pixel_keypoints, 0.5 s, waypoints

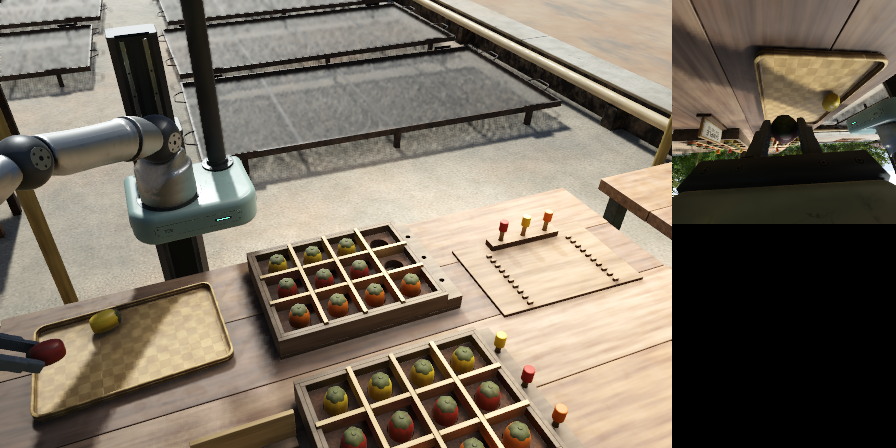R -495 216 877, 61 34 72, -53 -50 69, 36. Base. Camera 802, -1 -81 -59

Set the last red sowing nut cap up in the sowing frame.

R128676500201711503196681498 B501531500
